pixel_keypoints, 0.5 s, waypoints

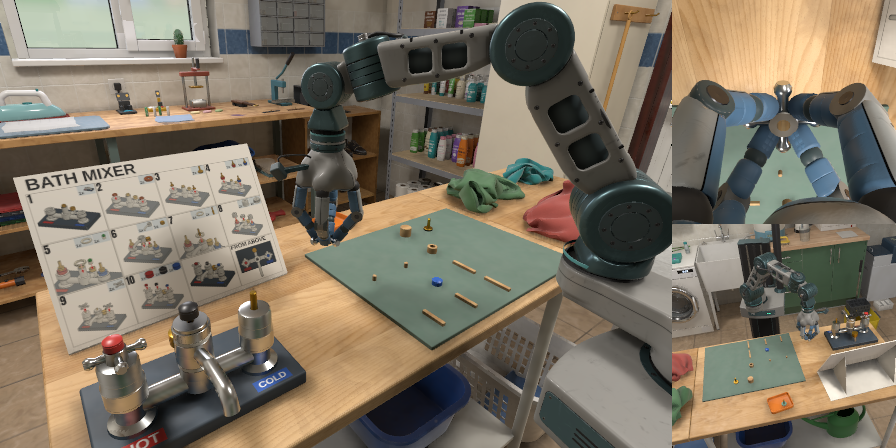R -17 17 756, -2 91 41, 15 -41 90, 19, tips 0 -19 156, 18 0 157, 0 18 157, -19 0 157. Base. Camera 478, 2 -91 -41

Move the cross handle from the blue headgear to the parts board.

R519432658516515660518507639t500509496i483500491m500483491r516500491
